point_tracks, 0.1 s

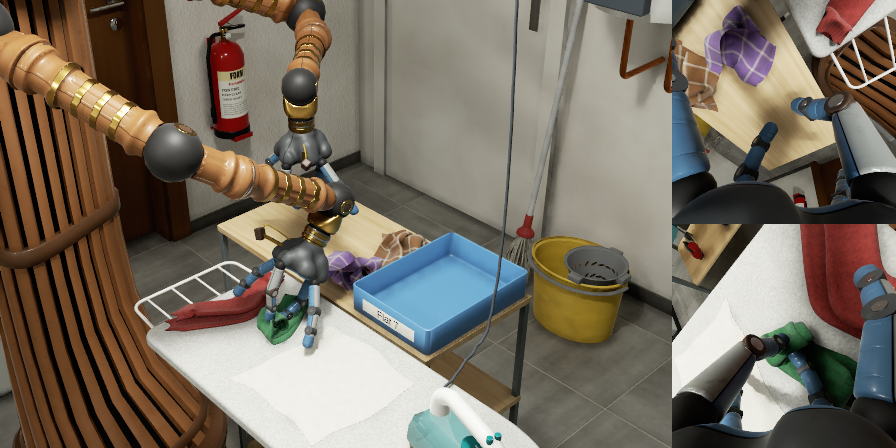R -137 197 2017, -48 88 5, 55 26 79, 4, tips 0 -3 178, 116 0 177, -1 21 176, -116 0 177. L -74 -62 2209, 2 85 52, -63 42 -66, 34, tips 0 27 179, 146 0 157, 0 -27 179, -146 0 158. Base. Camera 2124, -2 -86 -52
0: (298.1, 265.6, 2.011)
1: (268.1, 313.2, 2.007)
2: (274.8, 315.2, 2.026)
3: (0.000, -0.003, 0.178)
4: (0.116, 0.000, 0.177)
5: (-0.001, 0.021, 0.176)
6: (-0.116, 0.000, 0.177)
10: (301.7, 151.1, 2.147)
11: (296.3, 201.1, 2.191)
12: (311.1, 192.0, 2.227)
13: (0.000, 0.027, 0.179)
14: (0.146, 0.000, 0.157)
15: (0.000, -0.027, 0.179)
16: (-0.146, 0.000, 0.158)
base: (0.000, 0.000, 0.000)

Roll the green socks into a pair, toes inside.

0: (298.1, 265.5, 2.010)
1: (268.8, 313.4, 2.009)
2: (274.4, 315.0, 2.025)
3: (0.000, 0.018, 0.163)
4: (0.117, 0.000, 0.177)
5: (0.000, -0.006, 0.159)
6: (-0.117, 0.000, 0.177)
10: (301.7, 151.1, 2.146)
11: (296.2, 201.2, 2.191)
12: (311.1, 192.0, 2.227)
16: (-0.146, 0.000, 0.157)
